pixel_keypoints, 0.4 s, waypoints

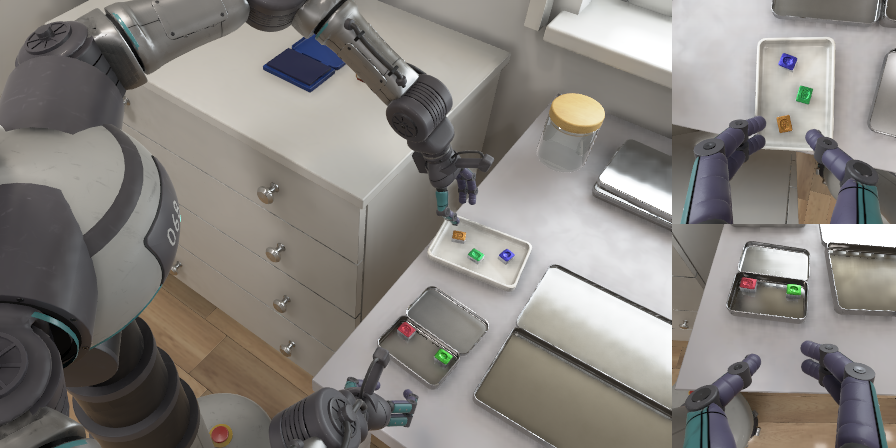R 62 191 700, 47 5 88, 83 31 -46, 28, tips 0 -22 96, 8 17 96, -8 17 96. L 171 -23 855, 41 68 61, -51 73 -46, 28, tips 0 21 97, 8 -18 97, -8 -18 97. Camera 713, 0 -65 -76

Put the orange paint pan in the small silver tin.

R505788500534738501574768498t500501500i500504501m500504501 L599383504620496507632463504t500497500i500501499m500501499
